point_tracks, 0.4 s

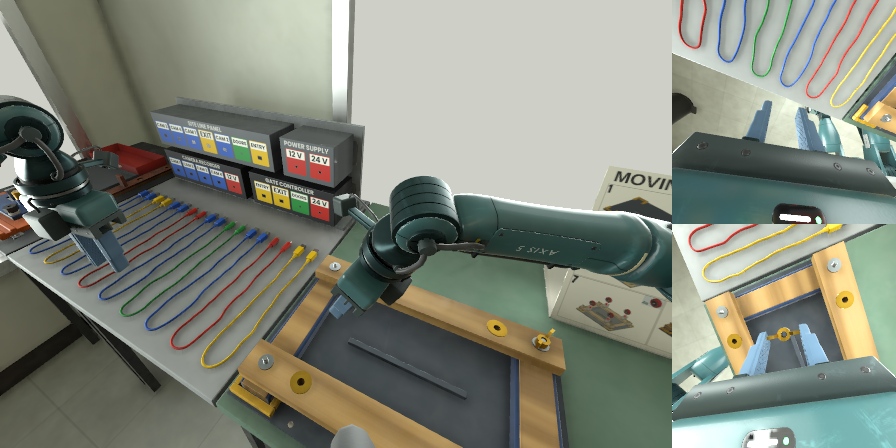R 18 115 429, -32 59 74, 59 -49 64, 42. L -361 57 442, -1 80 60, 95 19 -24, 34. Base. Camera 475, 0 -80 -60
0: (381.5, 258.9, 0.340)
1: (335.1, 311.5, 0.409)
2: (357.7, 284.6, 0.449)
10: (63.5, 193.4, 0.370)
11: (120.5, 262.5, 0.435)
12: (94.6, 255.1, 0.448)
base: (0.000, 0.000, 0.000)

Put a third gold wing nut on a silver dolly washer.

0: (320.0, 296.6, 0.319)
1: (282.3, 352.0, 0.380)
2: (300.0, 320.4, 0.419)
10: (63.5, 193.5, 0.370)
11: (120.5, 262.6, 0.435)
12: (94.6, 255.2, 0.448)
